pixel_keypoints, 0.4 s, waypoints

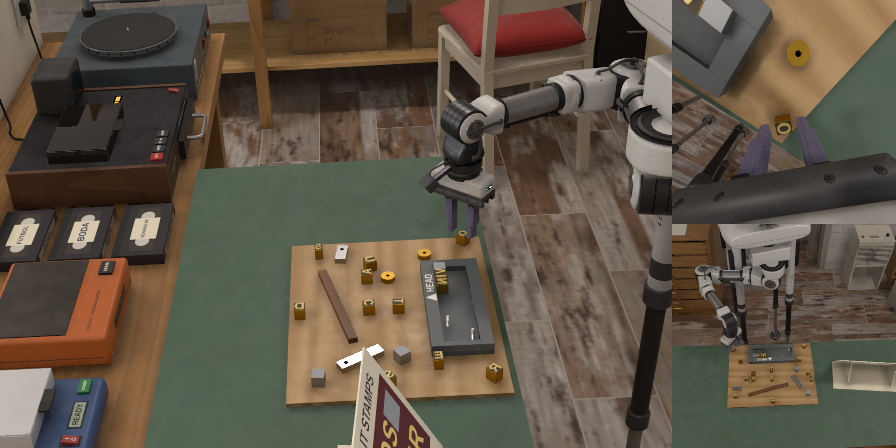R 237 6 1982, 5 83 55, -78 -31 54, 32. Base. Camera 1150, -5 -83 -55

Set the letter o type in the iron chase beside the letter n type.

R625432504638520503611505505 B500500500
